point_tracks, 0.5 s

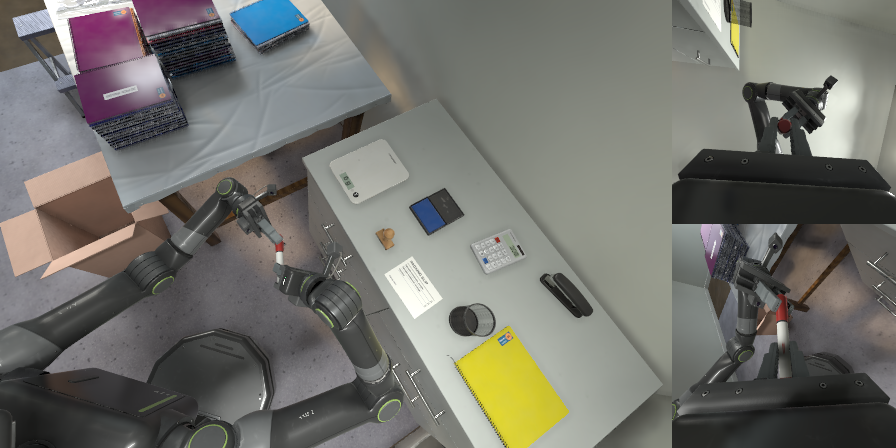R -123 104 705, -61 -18 77, 72 26 64, 15. L -141 42 750, 68 61 -41, -5 -51 -86, 17. Camera 887, 7 -33 -94
0: (310.2, 286.2, 0.612)
1: (275.0, 267.1, 0.693)
2: (287.8, 269.7, 0.716)
10: (249.5, 210.9, 0.799)
11: (275.7, 236.6, 0.734)
12: (278.9, 243.5, 0.765)

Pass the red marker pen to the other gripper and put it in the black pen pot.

0: (310.1, 286.2, 0.611)
1: (267.3, 265.5, 0.680)
2: (294.9, 271.1, 0.728)
10: (249.5, 210.9, 0.799)
11: (276.5, 238.3, 0.742)
12: (278.3, 242.1, 0.759)
